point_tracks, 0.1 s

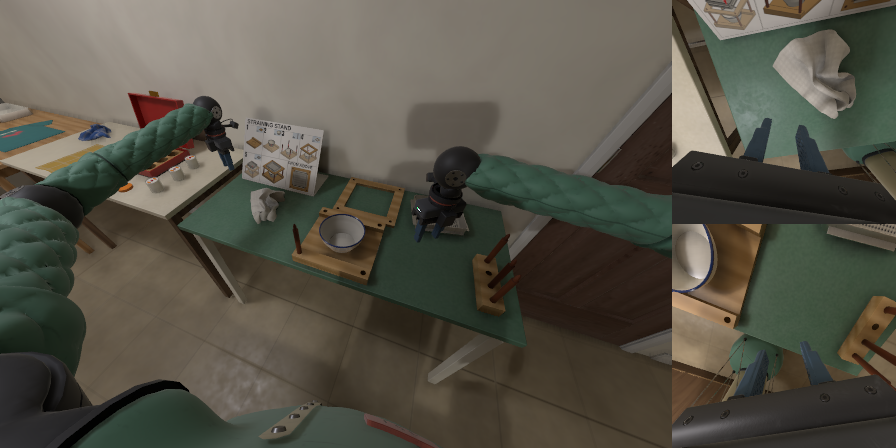R 250 31 615, 0 70 71, 97 -18 19, 45. L -437 -239 910, 0 70 71, 72 50 -49, 35. Base. Camera 682, 0 -70 -71
0: (440.9, 200.2, 0.530)
1: (415.4, 236.4, 0.609)
2: (436.4, 231.9, 0.621)
10: (216.4, 135.1, 0.824)
11: (230.8, 166.6, 0.897)
12: (224.2, 161.6, 0.923)
base: (0.000, 0.000, 0.000)

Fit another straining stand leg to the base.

0: (469.9, 205.4, 0.523)
1: (440.5, 241.4, 0.602)
2: (461.4, 236.7, 0.614)
10: (216.4, 135.1, 0.825)
11: (230.8, 166.6, 0.897)
12: (224.2, 161.7, 0.923)
